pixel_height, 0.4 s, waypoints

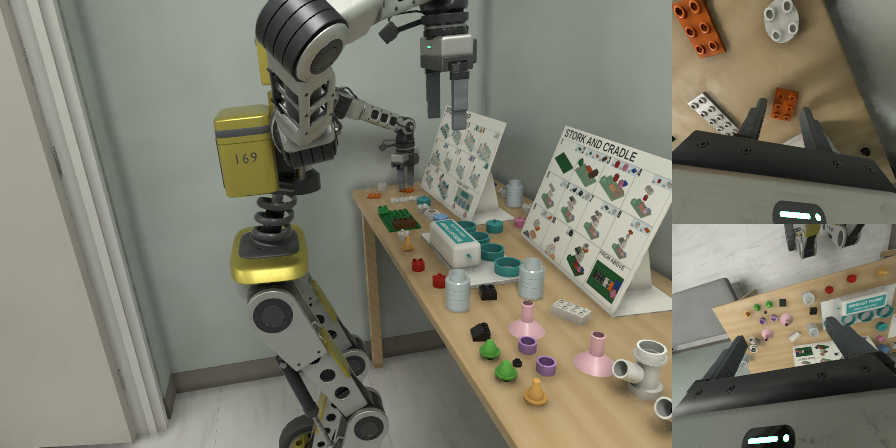R 164 139 803, 0 100 0, -13 0 99, 110. L 206 525 1710, 0 100 0, 65 0 76, 46. Base. Camera 552, -3 36 93, 100 9 0

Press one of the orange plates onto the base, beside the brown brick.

L405185019500500500500 B500500500
